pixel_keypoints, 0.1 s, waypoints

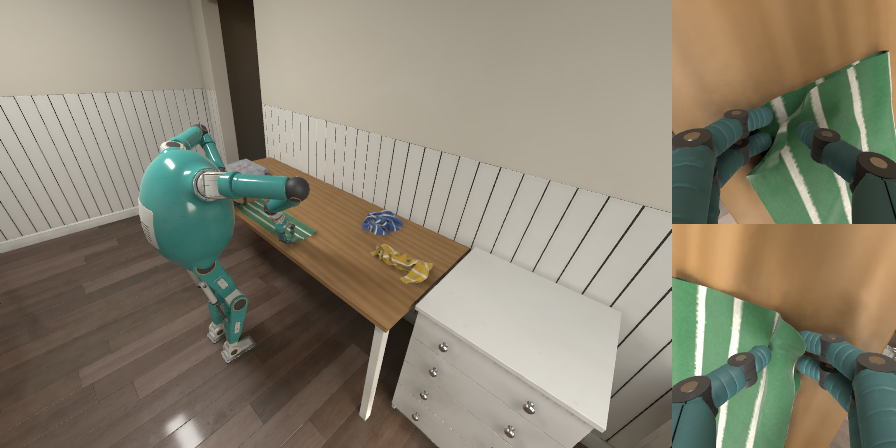R -237 73 1459, 26 64 72, -41 75 -52, 20, tips 0 -19 145, 12 18 147, -12 18 147. L -593 -132 1762, 25 63 73, 88 -47 11, 19, tips 0 19 146, 12 -17 147, -12 -17 147. Base. Camera 1666, 5 -85 -52

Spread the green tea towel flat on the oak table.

R445497500457514502451526496t500495500i500506500m500506500 L396447500409464500401470498t500504500i500494500m500494500 B500500500
